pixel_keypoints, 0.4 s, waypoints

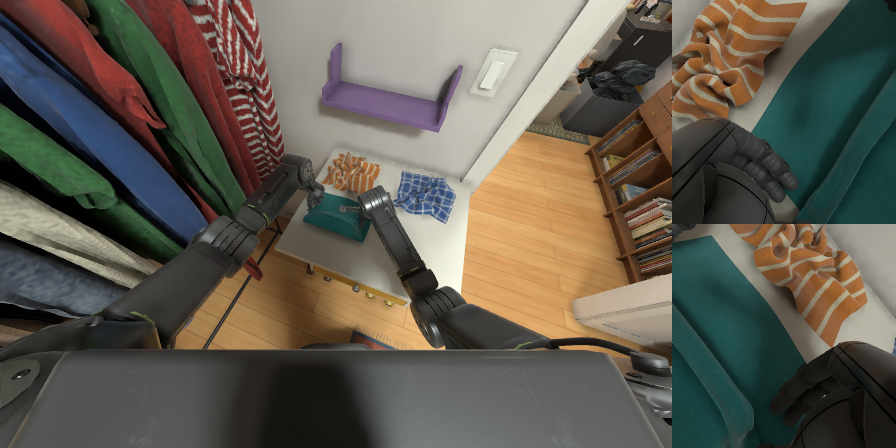R 90 -9 767, -5 68 74, 14 -73 67, 23, tips 13 22 105, 18 57 105, 3 57 105, -11 56 103, -23 58 91. L -79 -68 799, -20 72 67, -56 48 -68, 22, tips 13 -22 104, 18 -57 105, 4 -57 105, -11 -57 102, -23 -59 91. Base. Head 0 57. Camera 1496, 2 -54 -84

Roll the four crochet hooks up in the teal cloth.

R530453505525498509525488500t500500500i500500500m500499500r500500500l500500500 L482426504473474499482464508t500500500i500500500m500500500r500500500l500501500 B500500500
